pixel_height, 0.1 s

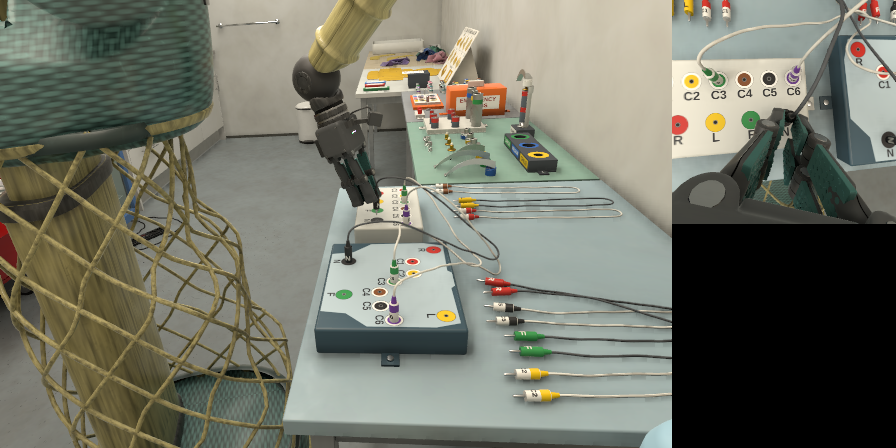R 32 329 810, 33 93 -15, -43 0 -90, 11. Base. Camera 424, -3 43 90, 100 7 0

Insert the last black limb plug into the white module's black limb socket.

R364196089500500500495 B500500500
